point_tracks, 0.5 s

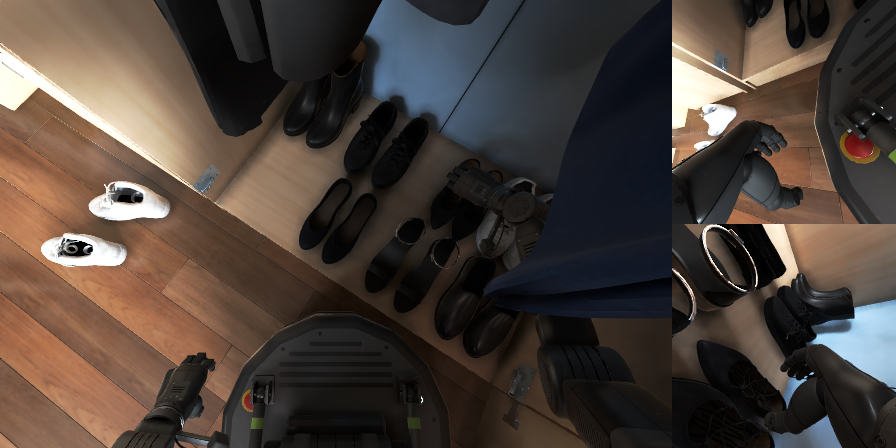R 356 -96 793, 33 -17 93, -84 -51 20, 64, tips 15 6 125, 21 85 126, 4 85 125, -12 86 122, -27 87 109. L -288 357 634, -12 54 83, -1 84 -54, 63, tips 15 -8 124, 21 -86 125, 4 -86 125, -13 -86 122, -27 -88 110. Base. Head 0 46. Camera 869, 0 -23 -97
0: (470.3, 190.9, 0.681)
1: (480.0, 195.3, 0.784)
2: (451.6, 180.4, 0.801)
3: (0.015, 0.006, 0.125)
4: (0.021, 0.085, 0.126)
5: (0.004, 0.085, 0.125)
6: (-0.012, 0.086, 0.122)
7: (-0.027, 0.087, 0.109)
10: (186.0, 382.2, 0.534)
11: (198.0, 409.3, 0.612)
12: (207.7, 365.7, 0.657)
13: (0.015, -0.008, 0.124)
14: (0.021, -0.086, 0.125)
15: (0.004, -0.086, 0.125)
16: (-0.013, -0.086, 0.122)
17: (-0.027, -0.088, 0.110)
base: (0.000, 0.000, 0.000)
head: (-0.002, 0.804)

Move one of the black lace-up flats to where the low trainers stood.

0: (464.2, 192.4, 0.705)
1: (473.4, 195.9, 0.808)
2: (447.8, 182.4, 0.824)
3: (0.015, 0.009, 0.125)
4: (0.021, 0.084, 0.125)
5: (0.004, 0.084, 0.125)
6: (-0.012, 0.085, 0.122)
10: (186.0, 382.3, 0.534)
11: (198.0, 409.4, 0.612)
12: (207.7, 365.6, 0.657)
15: (0.004, -0.085, 0.125)
17: (-0.028, -0.090, 0.109)
